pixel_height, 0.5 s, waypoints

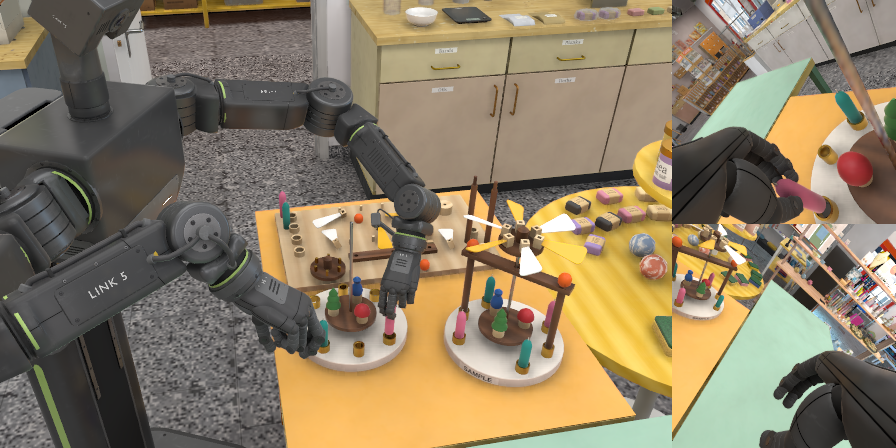R -64 575 587, 0 100 0, 100 0 -9, 30, tips 12 18 104, 20 61 105, 6 60 105, -8 34 55, -18 33 50. L 99 804 916, -1 100 -2, 36 2 93, 10, tips 12 -28 104, 20 -50 105, 5 -51 105, -9 -36 47, -18 -35 43. Base. Camera 909, 0 56 83, 100 1 0

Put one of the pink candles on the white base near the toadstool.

R287344334500500500501t500500500i500499500m500500500r500500499l501500499 L390312093499499499490t501490497i499505498m500505498r500501500l500500500 B500500500
